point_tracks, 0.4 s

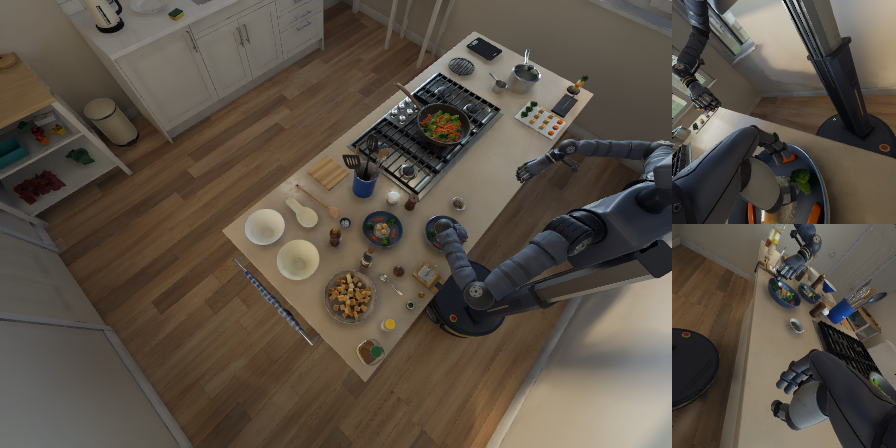R 974 -229 1448, -3 42 91, -94 28 -17, 16, tips 15 32 124, 21 63 126, 4 63 126, -13 63 121, -28 65 109. L 562 87 1340, 4 41 91, -98 20 -4, 35, tips 15 -22 124, 24 -71 125, 7 -73 125, -10 -41 62, -22 -39 57. Base. Camera 2210, 3 -42 -91
0: (539.5, 164.6, 1.339)
1: (526.2, 177.8, 1.451)
2: (520.4, 179.6, 1.445)
3: (0.015, 0.032, 0.124)
4: (0.021, 0.063, 0.126)
5: (0.004, 0.063, 0.126)
6: (-0.013, 0.063, 0.121)
7: (-0.028, 0.065, 0.109)
10: (461.7, 231.6, 1.231)
11: (446.9, 242.3, 1.339)
12: (458.0, 239.9, 1.341)
13: (0.015, -0.022, 0.124)
14: (0.024, -0.071, 0.125)
15: (0.007, -0.073, 0.125)
16: (-0.010, -0.041, 0.062)
17: (-0.022, -0.039, 0.057)
base: (0.000, 0.000, 0.000)

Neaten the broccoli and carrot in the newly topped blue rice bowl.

4: (0.020, 0.063, 0.126)
5: (0.004, 0.062, 0.125)
10: (472.6, 227.2, 1.226)
11: (456.3, 238.1, 1.335)
12: (468.1, 236.6, 1.336)
14: (0.024, -0.072, 0.125)
16: (-0.010, -0.041, 0.065)
17: (-0.021, -0.039, 0.060)
